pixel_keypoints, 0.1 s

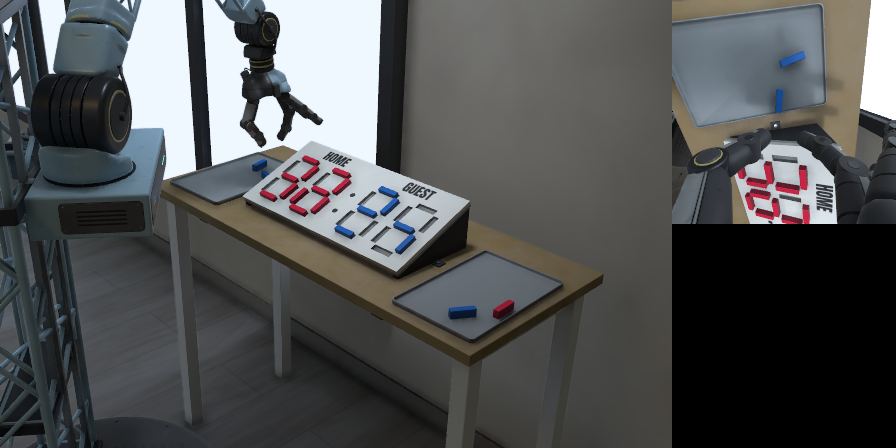R -165 -226 2068, 8 87 49, 83 -33 45, 33, tips 0 -30 176, 30 125 157, 0 27 178, -30 125 157. Base. Camera 822, 1 -90 -43

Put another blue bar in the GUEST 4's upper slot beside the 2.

R428320520424389519440383517t500500500i500500500m500499500r500500500 B500500500
